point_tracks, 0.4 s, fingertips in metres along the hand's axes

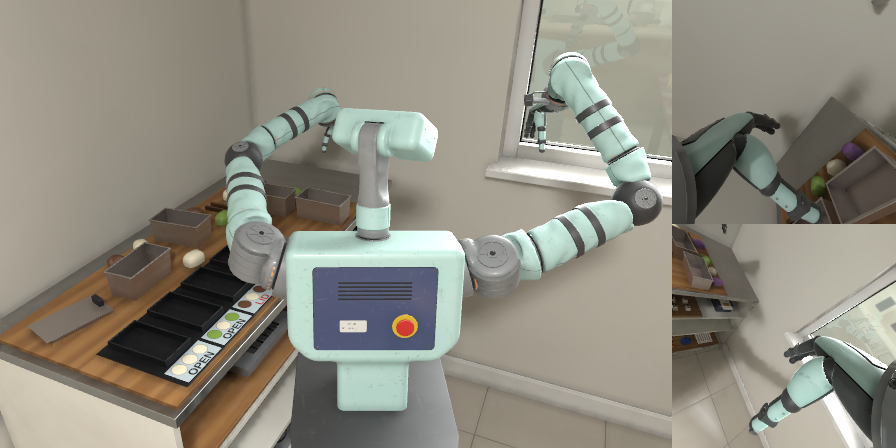R 464 -194 1311, 1 88 47, 0 -47 88, 81, tips 13 -10 103, 18 89 104, 3 90 105. L -17 -251 1680, -15 70 70, -30 65 -70, 81, tips 13 21 97, 18 -98 99, 3 -99 100. Base. Camera 849, -1 -88 -47
0: (542.7, 88.7, 1.255)
1: (541.1, 147.5, 1.267)
2: (527.7, 132.8, 1.356)
3 thumb: (0.013, -0.010, 0.103)
4 index: (0.018, 0.089, 0.104)
5 middle: (0.003, 0.090, 0.105)
10: (335.2, 105.2, 1.596)
11: (324.0, 148.3, 1.645)
12: (334.2, 130.2, 1.716)
13 thumb: (0.013, 0.021, 0.097)
14 index: (0.018, -0.098, 0.099)
15 middle: (0.003, -0.099, 0.100)
base: (0.000, 0.000, 0.000)

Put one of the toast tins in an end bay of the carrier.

0: (542.7, 88.7, 1.255)
1: (541.2, 147.5, 1.267)
2: (527.7, 132.8, 1.355)
10: (329.1, 136.9, 1.655)
11: (316.6, 175.2, 1.717)
12: (329.3, 155.0, 1.779)
13 thumb: (0.013, 0.021, 0.098)
14 index: (0.018, -0.099, 0.098)
15 middle: (0.003, -0.098, 0.100)
